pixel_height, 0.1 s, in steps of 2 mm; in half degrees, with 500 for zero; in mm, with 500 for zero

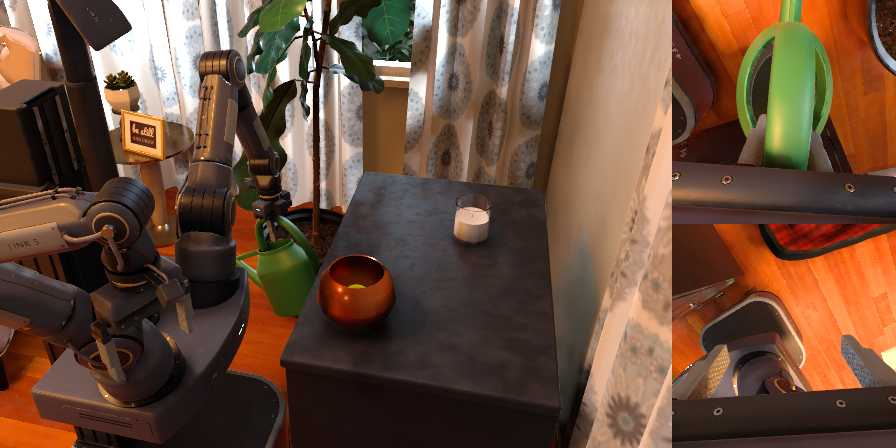R -268 608 636, 0 100 0, -63 0 -78, 110. L -180 976 1479, 11 99 -9, 63 0 78, 26. Camera 1494, -1 54 84, 100 1 0

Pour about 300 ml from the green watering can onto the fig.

R151345443500500500500 L278233264494509493474
